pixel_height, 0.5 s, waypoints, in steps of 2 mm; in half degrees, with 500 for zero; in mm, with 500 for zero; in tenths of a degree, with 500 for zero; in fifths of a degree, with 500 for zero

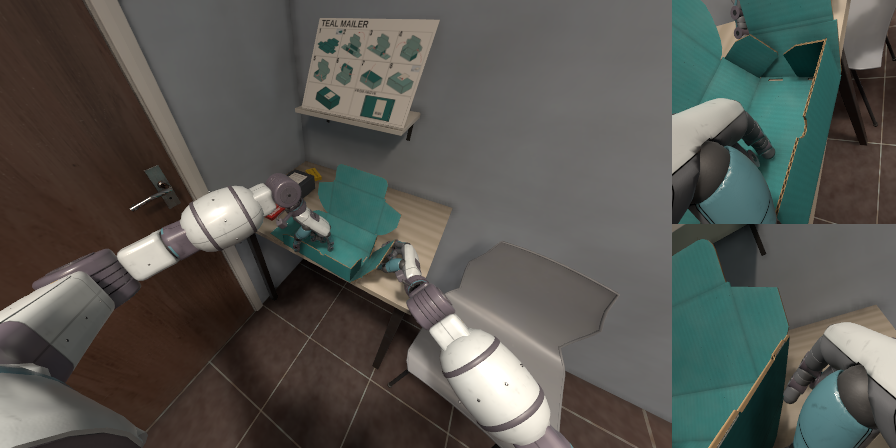R 151 597 477, -60 55 59, 61 -17 78, 33, tips 20 21 153, 21 94 155, 9 54 92. L -87 610 516, -23 97 -2, -96 -23 -14, 61, tips 22 -9 154, 18 -128 152, 9 -54 86. Base. Head 18 44. Camera 1425, 0 69 72, 100 0 0

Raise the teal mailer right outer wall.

R376246413499471500498t503502500i500499500m500500499 L309251400497502509488t499504500i504513504m500500502 B500500500
